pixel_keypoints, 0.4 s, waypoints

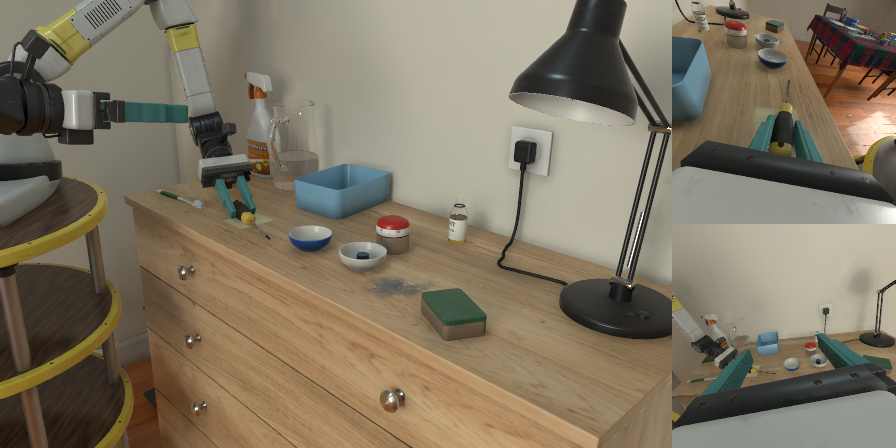R -260 -161 894, 70 -9 71, 72 15 -68, 110. L -204 -31 1332, 40 75 -53, -89 17 -43, 33. Camera 445, 0 -94 -34

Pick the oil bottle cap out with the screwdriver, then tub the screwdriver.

R239328500 L390414496397475498416470495
